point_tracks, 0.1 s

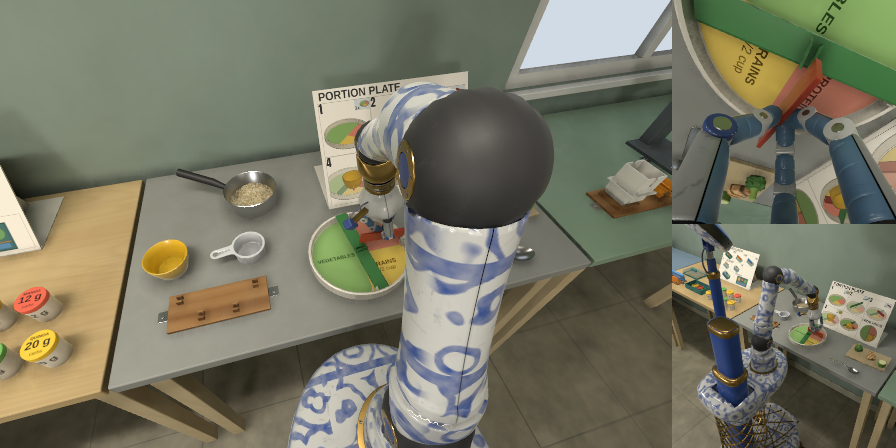R 108 14 723, 16 60 78, -25 -74 62, 0, tips 0 -10 146, 5 5 145, -5 5 145. Base. Head -15 49. Camera 632, 0 -65 -76
0: (379.4, 194.0, 0.629)
1: (383.3, 232.5, 0.717)
2: (380.3, 226.0, 0.729)
3: (0.000, -0.010, 0.146)
4: (0.005, 0.005, 0.145)
5: (-0.005, 0.005, 0.145)
base: (0.000, 0.000, 0.000)
head: (-0.260, 0.861)

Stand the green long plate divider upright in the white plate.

0: (376.0, 196.3, 0.631)
1: (384.1, 236.5, 0.713)
2: (378.1, 224.4, 0.737)
3: (0.000, 0.010, 0.133)
4: (-0.018, -0.011, 0.125)
5: (0.017, -0.010, 0.127)
